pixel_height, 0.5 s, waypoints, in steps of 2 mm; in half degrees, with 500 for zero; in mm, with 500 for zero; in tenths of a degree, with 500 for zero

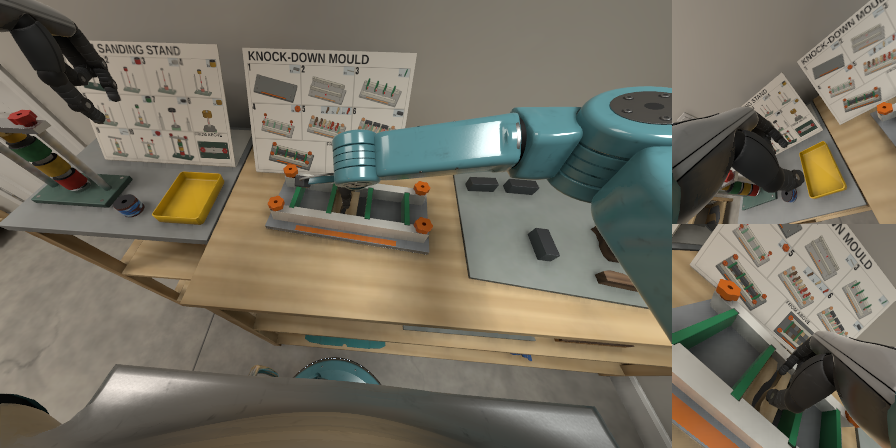R 28 406 359, 0 100 0, 14 0 99, 15, tips 15 25 124, 15 68 125, 7 43 74. L -335 165 327, 0 100 1, 18 1 -98, 26, tips 15 -18 124, 15 -76 125, 6 -43 74. Base. Camera 1290, 0 82 57, 100 0 0

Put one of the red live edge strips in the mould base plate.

R346199435500528500501t500500500i500499500m500500499 L102101563500500500499t500500500i499500500m500500499 B500500500
